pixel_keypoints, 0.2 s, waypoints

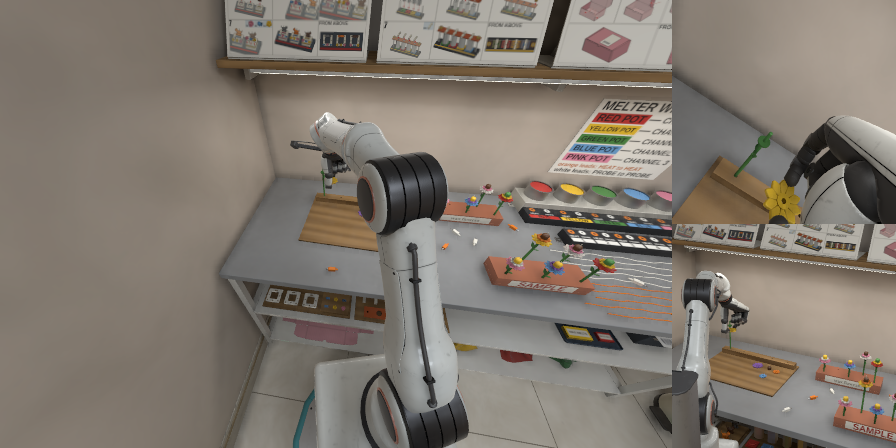R -16 -173 916, 0 71 70, 21 -68 70, 23, tips 23 35 155, 24 95 157, 9 64 89, -15 61 80, -31 59 72. Base. Camera 688, 0 -71 -71

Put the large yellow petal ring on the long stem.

R490377506490422512491416501t501506498i500495498m500500500r500500500l501499501 B500500500
